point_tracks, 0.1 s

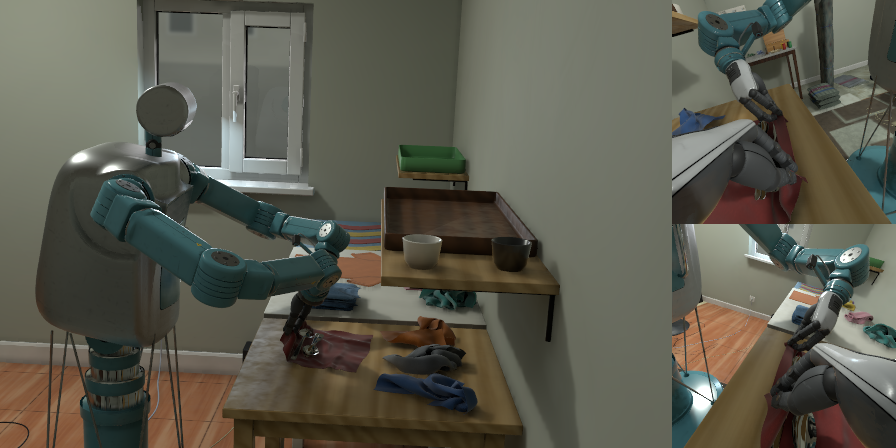R -111 247 1949, -46 86 22, 21 -13 97, 0, tips 14 42 125, 22 52 126, 4 53 126. L -98 224 2093, -46 87 20, -10 -27 96, 0, tips 13 -42 125, 22 -51 126, 4 -53 127. Base. Camera 710, 4 -98 -21
0: (311.1, 284.6, 1.923)
1: (287.0, 328.7, 1.939)
2: (289.3, 326.5, 1.959)
3: (0.014, 0.042, 0.125)
4: (0.022, 0.052, 0.126)
5: (0.004, 0.053, 0.126)
10: (317.7, 270.9, 2.069)
11: (296.0, 310.0, 2.102)
12: (296.5, 312.9, 2.083)
13: (0.013, -0.042, 0.125)
14: (0.022, -0.051, 0.126)
15: (0.004, -0.053, 0.127)
base: (0.000, 0.000, 0.000)

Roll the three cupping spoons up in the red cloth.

0: (316.6, 286.1, 1.923)
1: (290.9, 329.5, 1.938)
2: (293.1, 327.5, 1.957)
3: (0.018, 0.070, 0.112)
4: (0.018, 0.031, 0.117)
5: (0.005, 0.041, 0.120)
10: (321.4, 272.6, 2.070)
11: (298.5, 310.7, 2.104)
12: (299.0, 313.8, 2.085)
13: (0.019, -0.070, 0.112)
14: (0.019, -0.030, 0.116)
15: (0.005, -0.041, 0.121)
